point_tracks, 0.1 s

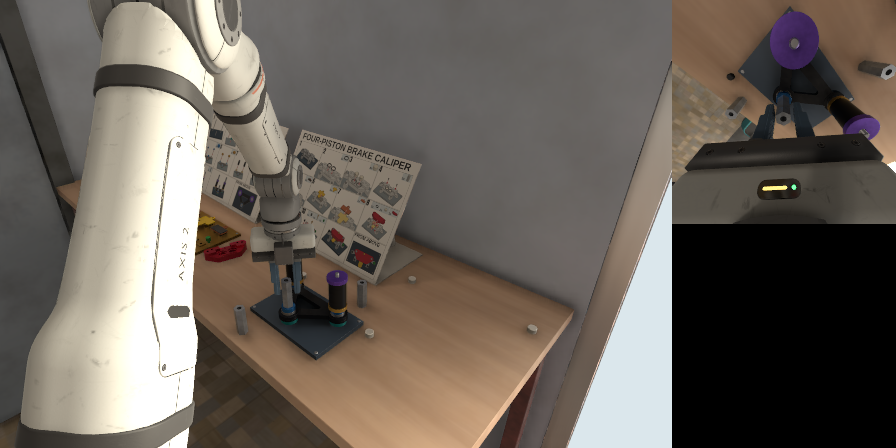R -93 118 803, 1 88 47, 99 -7 10, 26. Base. Camera 571, -1 -88 -47
0: (281.5, 229.8, 0.746)
1: (273.8, 286.2, 0.801)
2: (298.2, 284.1, 0.805)
base: (0.000, 0.000, 0.000)

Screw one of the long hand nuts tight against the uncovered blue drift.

0: (281.8, 230.0, 0.746)
1: (275.4, 289.6, 0.792)
2: (296.7, 281.1, 0.815)
base: (0.000, 0.000, 0.001)
